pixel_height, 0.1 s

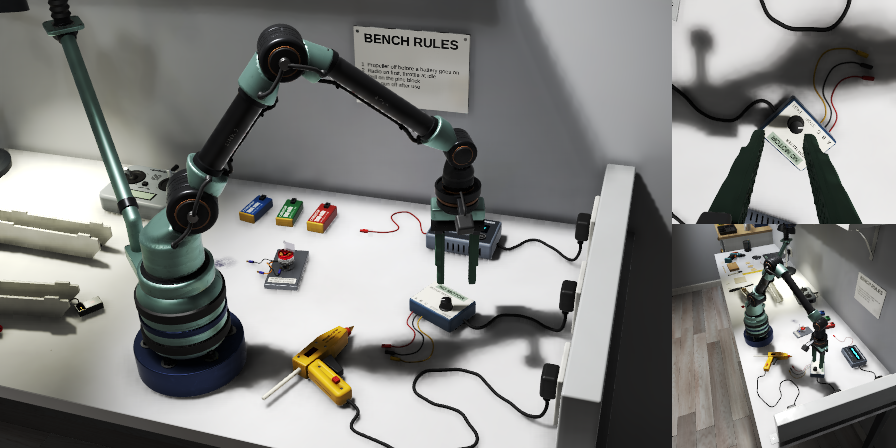R 145 898 1198, 0 100 0, -100 0 8, 38. Camera 995, -3 55 83, 100 5 0

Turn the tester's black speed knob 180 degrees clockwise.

R444275094500475500500
